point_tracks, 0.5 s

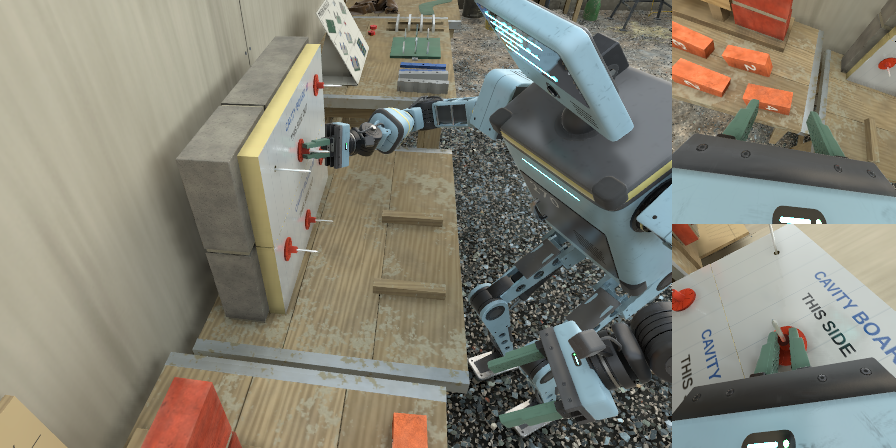R -68 -182 1085, -74 25 -62, 1 -92 -39, 15. L 232 230 601, -77 45 46, 7 -65 75, 68. Base. Camera 862, -4 -76 -65
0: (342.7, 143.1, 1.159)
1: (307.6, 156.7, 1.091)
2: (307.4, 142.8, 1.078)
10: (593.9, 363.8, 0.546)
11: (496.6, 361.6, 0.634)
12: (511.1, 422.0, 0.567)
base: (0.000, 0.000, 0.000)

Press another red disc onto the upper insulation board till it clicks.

0: (342.2, 143.3, 1.159)
1: (306.9, 161.6, 1.096)
2: (306.7, 137.7, 1.073)
10: (593.7, 363.9, 0.546)
11: (496.5, 361.8, 0.634)
12: (510.9, 422.2, 0.567)
